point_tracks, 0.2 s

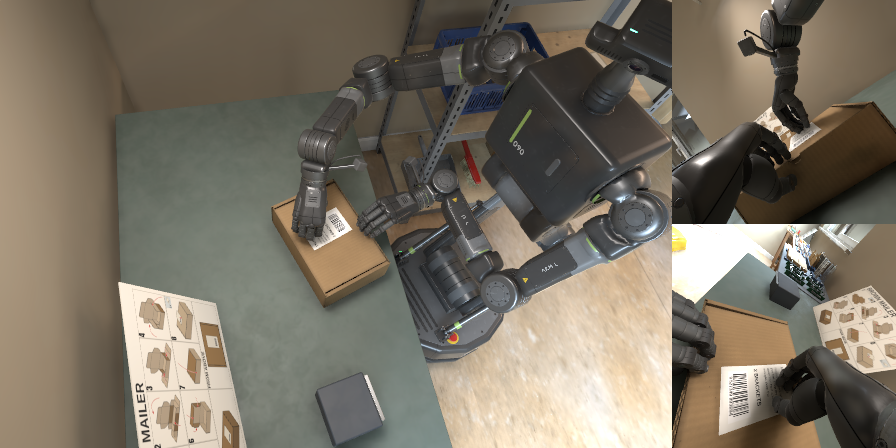R -51 9 1189, -9 45 89, -7 89 -46, 13, tips 15 32 124, 21 60 126, 4 61 125, -13 62 122, -28 64 109. L 77 2 1227, -67 60 44, 57 4 82, 22, tips 15 -28 125, 21 -65 125, 4 -66 125, -12 -66 121, -28 -68 110. Base. Camera 1960, 9 -46 -88
0: (317.2, 203.1, 1.082)
1: (315.0, 220.5, 1.197)
2: (313.9, 232.5, 1.181)
3: (0.015, 0.032, 0.124)
4: (0.021, 0.060, 0.126)
5: (0.004, 0.061, 0.125)
6: (-0.013, 0.062, 0.122)
7: (-0.028, 0.064, 0.109)
10: (398.7, 194.6, 1.175)
11: (368.9, 223.9, 1.245)
12: (360.5, 223.3, 1.210)
13: (0.015, -0.028, 0.125)
14: (0.021, -0.065, 0.125)
15: (0.004, -0.066, 0.125)
16: (-0.012, -0.066, 0.121)
17: (-0.028, -0.068, 0.110)
base: (0.000, 0.000, 0.000)

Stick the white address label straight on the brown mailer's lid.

0: (321.8, 202.7, 1.089)
1: (319.3, 219.4, 1.204)
2: (318.2, 231.7, 1.189)
4: (0.021, 0.062, 0.126)
5: (0.004, 0.061, 0.126)
10: (397.5, 195.9, 1.180)
11: (367.9, 225.0, 1.249)
12: (359.5, 224.4, 1.215)
base: (0.000, 0.000, 0.001)
